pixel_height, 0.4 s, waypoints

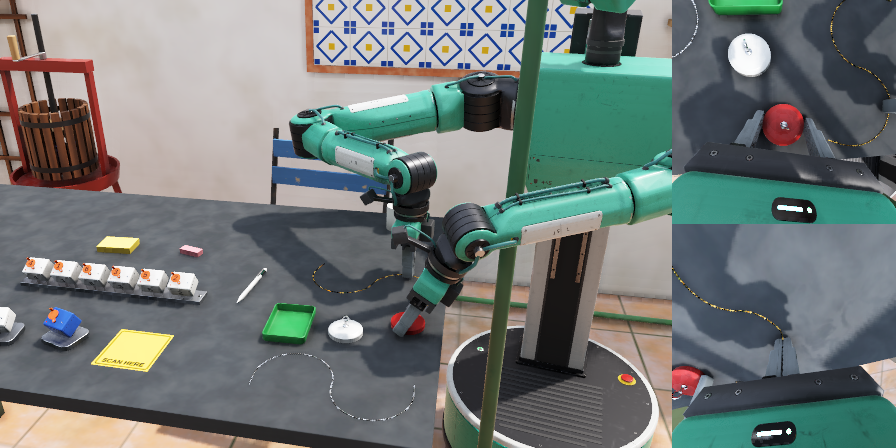R 138 624 1098, 1 100 0, 33 -1 94, 0. L 119 621 925, -41 89 19, 41 0 91, 59. Camera 638, 0 43 90, 100 1 0

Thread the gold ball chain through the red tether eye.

R396264045488500499501 L406303044506500505489
